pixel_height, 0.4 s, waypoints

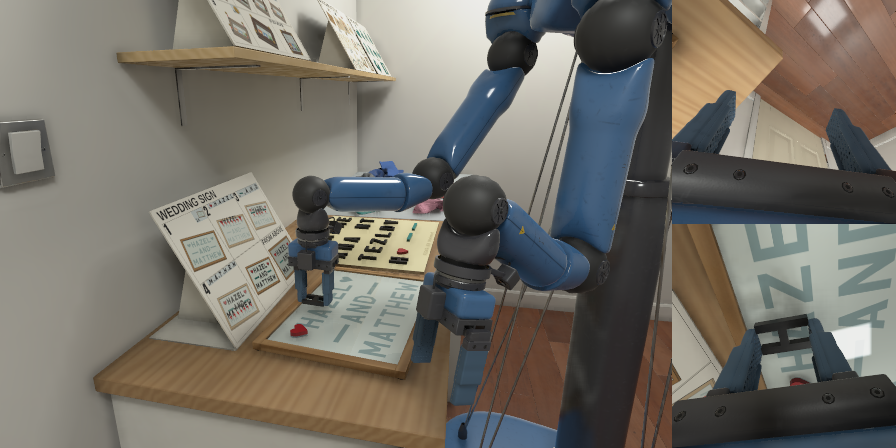R -53 416 874, 0 100 1, 94 0 -35, 49. L 131 355 508, -17 98 -12, 30 -7 -95, 94. Base. Camera 463, -1 28 96, 100 2 0

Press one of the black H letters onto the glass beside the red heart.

R308309040499501500490 L441371108 B500500500
